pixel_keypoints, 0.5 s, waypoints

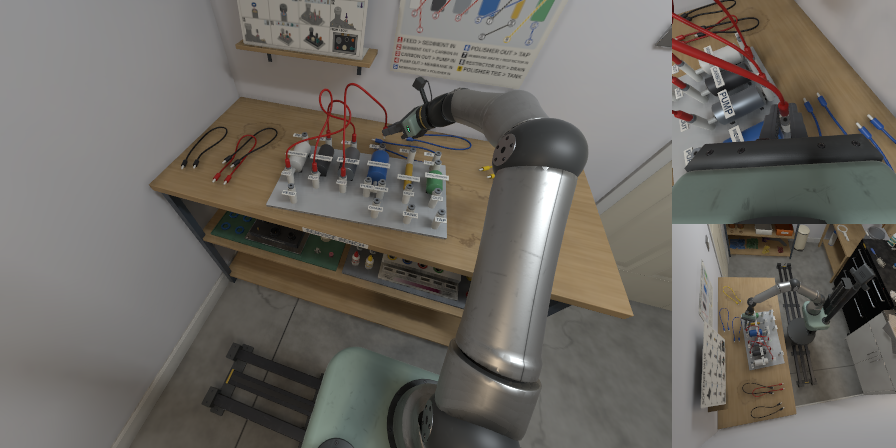R 164 -292 821, -62 0 78, 61 -64 48, 14. Base. Camera 1423, 0 -59 -80

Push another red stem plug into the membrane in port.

R585346508549365509553361501 B500500500
